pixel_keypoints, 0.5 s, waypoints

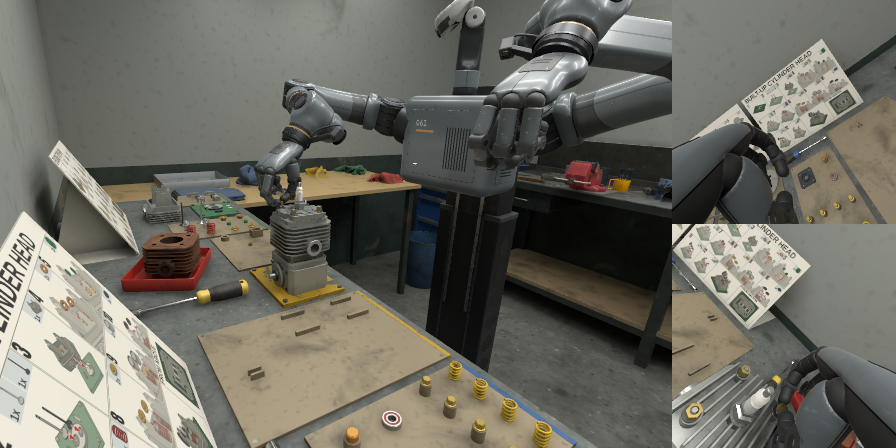R -123 -41 796, -3 95 31, -71 19 -67, 0, tips 17 36 106, 25 57 109, 6 45 64, -13 42 57. L 200 -64 441, -3 96 29, 77 -16 62, 6, tips 17 -30 108, 25 -62 109, 6 -44 75, -13 -40 66. Base. Camera 379, 4 -95 -29

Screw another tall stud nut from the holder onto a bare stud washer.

R444387502450470499438471505t501507497i499491495m500500500r500500500 L683256500672417503659420497t500499499i500501500m500501500r500500499 B500500500
